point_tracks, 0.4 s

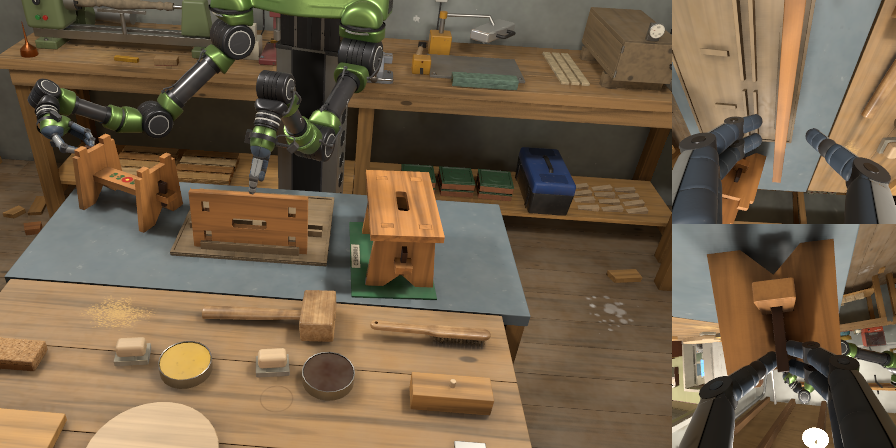R -711 -214 1760, 81 58 -6, 43 -53 73, 5, tips 0 -13 144, 12 9 146, -12 10 145. L -200 -105 1519, -24 79 56, -6 56 -82, 47, tips 0 33 145, 12 -32 146, -12 -32 146. Base. Camera 1882, 4 -82 -57
0: (52.8, 124.2, 1.767)
1: (82.6, 150.1, 1.751)
2: (89.1, 146.2, 1.769)
3: (0.000, -0.013, 0.144)
4: (0.012, 0.009, 0.146)
5: (-0.012, 0.010, 0.145)
10: (262.5, 137.8, 1.451)
11: (251.6, 187.3, 1.491)
12: (256.3, 173.5, 1.546)
13: (0.000, 0.033, 0.145)
14: (0.012, -0.032, 0.146)
15: (-0.012, -0.032, 0.146)
base: (0.000, 0.000, 0.000)

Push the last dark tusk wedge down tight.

0: (53.1, 128.3, 1.774)
1: (83.7, 152.6, 1.757)
2: (88.7, 149.5, 1.772)
3: (0.000, 0.011, 0.132)
4: (0.012, -0.014, 0.133)
5: (-0.012, -0.012, 0.134)
10: (262.4, 137.9, 1.451)
11: (251.6, 187.4, 1.491)
12: (256.2, 173.6, 1.546)
15: (-0.012, -0.031, 0.146)
